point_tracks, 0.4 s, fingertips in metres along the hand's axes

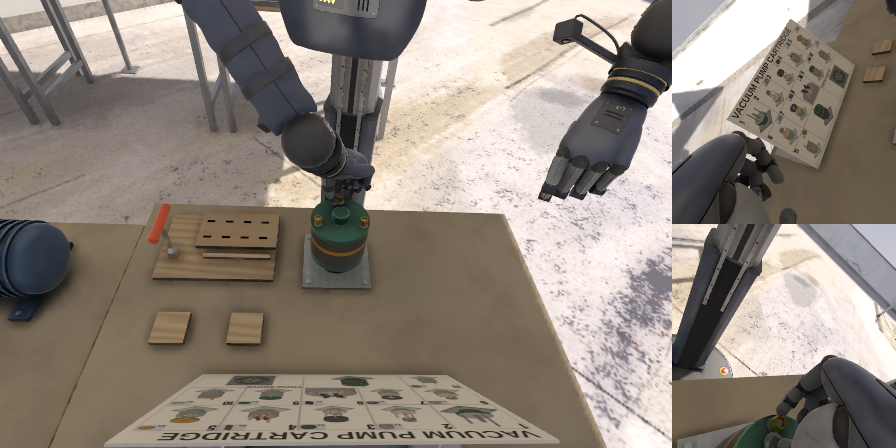R 7 -56 706, -5 64 77, 63 -58 52, 8, tips 15 30 124, 15 63 125, 6 43 74, -10 40 66, -22 40 59. L 302 -47 522, -7 66 74, 62 -56 55, 15, tips 17 -26 106, 17 -68 108, 7 -44 74, -10 -40 66, -21 -39 59. Base. Camera 1490, 6 -66 -75
0: (342.7, 143.8, 0.614)
1: (334.3, 198.1, 0.698)
2: (343.4, 190.2, 0.713)
3 thumb: (0.015, 0.030, 0.124)
4 index: (0.015, 0.063, 0.125)
5 middle: (0.006, 0.043, 0.074)
6 ring: (-0.010, 0.040, 0.066)
7 little: (-0.022, 0.040, 0.059)
10: (598.3, 115.2, 0.432)
11: (551.0, 183.7, 0.531)
12: (543.7, 195.9, 0.512)
13 thumb: (0.017, -0.026, 0.106)
14 index: (0.017, -0.068, 0.108)
15 middle: (0.007, -0.044, 0.074)
16 ring: (-0.010, -0.040, 0.066)
17 little: (-0.021, -0.039, 0.059)
base: (0.000, 0.000, 0.000)

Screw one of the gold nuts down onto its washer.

0: (343.5, 143.1, 0.614)
1: (335.0, 197.2, 0.699)
2: (343.5, 189.6, 0.713)
3 thumb: (0.015, 0.032, 0.124)
4 index: (0.015, 0.061, 0.125)
7 little: (-0.022, 0.040, 0.060)
10: (598.4, 114.9, 0.433)
11: (551.1, 183.3, 0.532)
12: (543.7, 195.7, 0.513)
13 thumb: (0.017, -0.026, 0.107)
